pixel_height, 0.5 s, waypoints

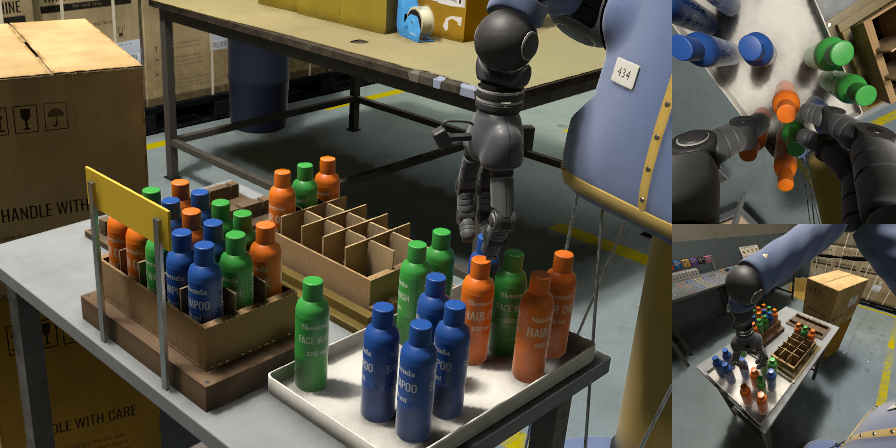R 216 505 1121, 0 100 0, -15 0 99, 30, tips 0 -27 177, 15 26 179, -15 26 178. Base. Camera 706, 1 40 91, 100 -3 0

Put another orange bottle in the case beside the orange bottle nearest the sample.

R481260162500500500501t500500500i500501500m500499500 B500500500
